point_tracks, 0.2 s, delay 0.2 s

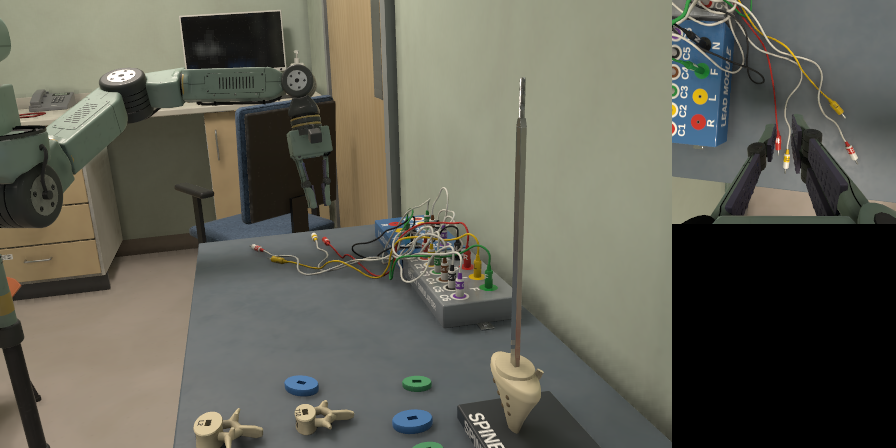R -36 -54 1327, 17 98 6, -96 18 -20, 19. Base. Camera 1221, -6 -95 -30
0: (308.4, 141.4, 1.320)
1: (326.9, 196.1, 1.331)
2: (309.1, 199.2, 1.323)
base: (0.000, 0.000, 0.000)

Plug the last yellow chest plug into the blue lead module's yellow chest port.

0: (309.1, 162.4, 1.351)
1: (321.6, 214.4, 1.392)
2: (304.2, 216.4, 1.385)
